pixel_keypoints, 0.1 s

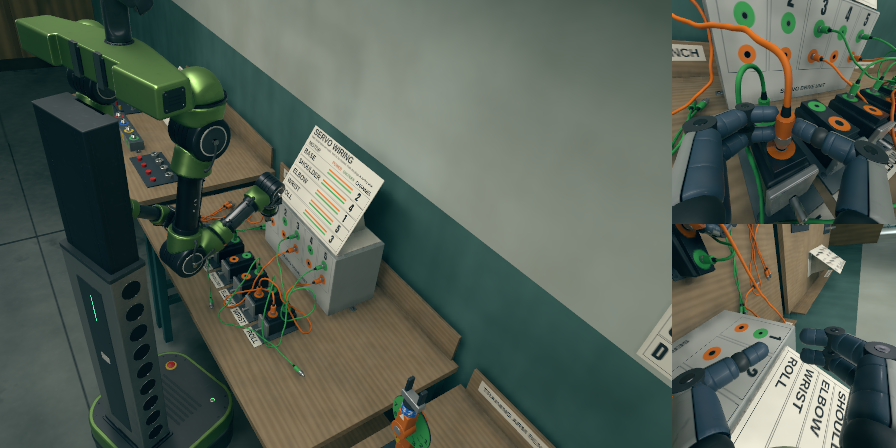R -267 -87 1831, -30 -16 94, -16 -96 -22, 30, tips 0 -24 129, 12 23 130, -12 23 131. L -432 51 1967, 97 17 19, 6 58 -81, 11, tips 0 15 127, 12 -13 129, -12 -14 129. Base. Camera 1359, 11 -80 -59

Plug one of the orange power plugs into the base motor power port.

R432469500427475501425451499t500500500i500501500m500501500 L358511501389521503389516499t500481487i500515492m500515492 B500500500
